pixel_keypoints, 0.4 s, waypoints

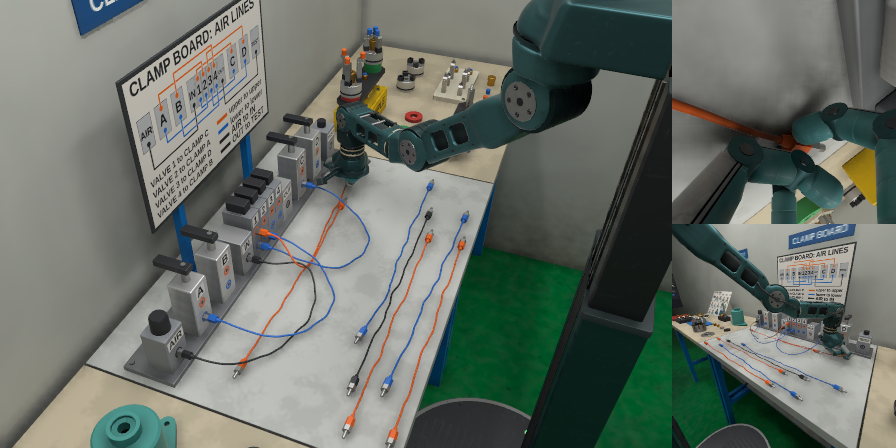R 28 -122 1676, -8 27 96, -10 -96 26, 24, tips 0 30 106, 14 8 136, -14 8 136. Base. Camera 973, 0 -77 -64

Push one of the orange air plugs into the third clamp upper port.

R514406499510437500509422498t500499498i491495495m510495494 B500500500
